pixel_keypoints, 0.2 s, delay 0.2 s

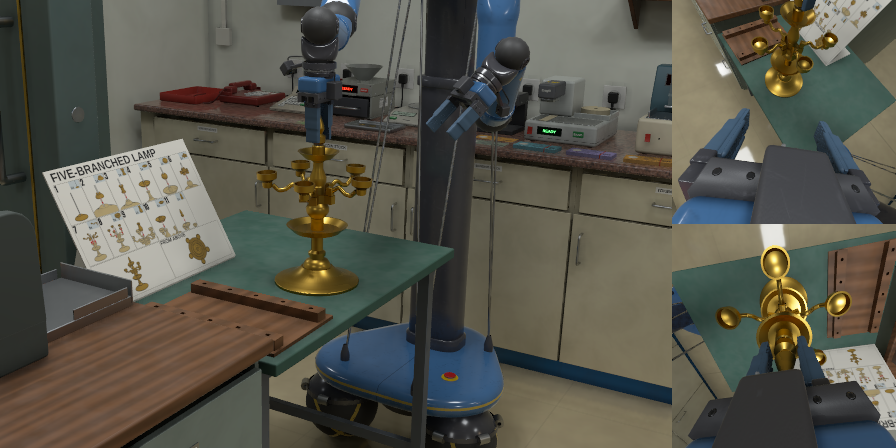R -36 -185 1856, -2 96 28, -47 24 -85, 37. L 235 -209 1947, -68 73 -3, -33 -27 90, 94. Base. Camera 673, 2 -96 -28

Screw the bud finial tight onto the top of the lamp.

R483280500477362500487370499 L643297500 B500500500
